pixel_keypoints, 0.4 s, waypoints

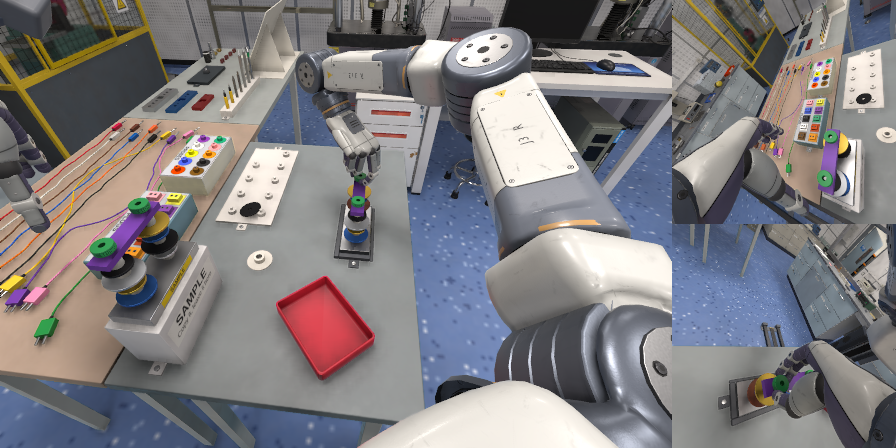R 52 -108 682, 0 72 70, 70 50 -51, 18, tips 15 31 124, 24 65 126, 6 63 125, -9 40 59, -21 39 54. L -327 -37 338, 0 71 70, 58 57 -58, 96, tips 15 12 123, 21 -106 124, 4 -106 125, -13 -107 122, -28 -104 102. Base. Head -36 45. Camera 538, 0 -71 -70

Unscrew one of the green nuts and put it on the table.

R526348500517425484528424516t502516495i498489496m500492497r499501497l500501498 L121275502 B500500500
